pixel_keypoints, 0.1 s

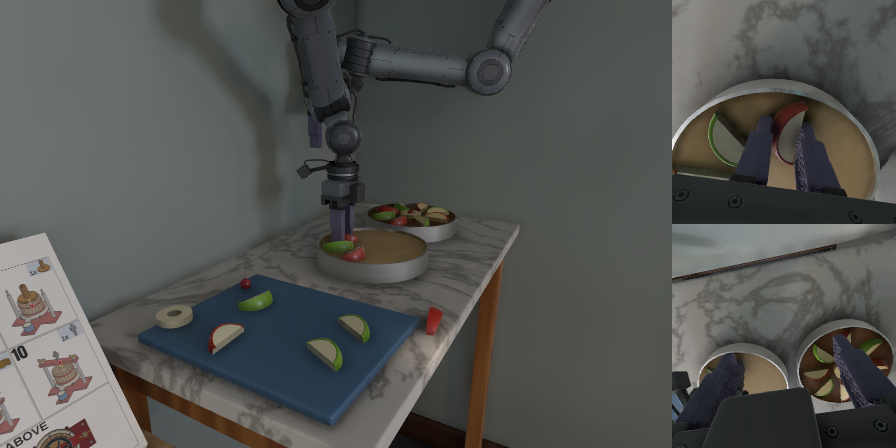R -21 -202 1088, 0 96 29, 50 -25 83, 94. L 13 22 964, 0 96 29, 51 -25 82, 25. Base. Camera 351, 0 -96 -29

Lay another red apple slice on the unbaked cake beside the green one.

R490298500 L506432501512508507498519494 B500500500
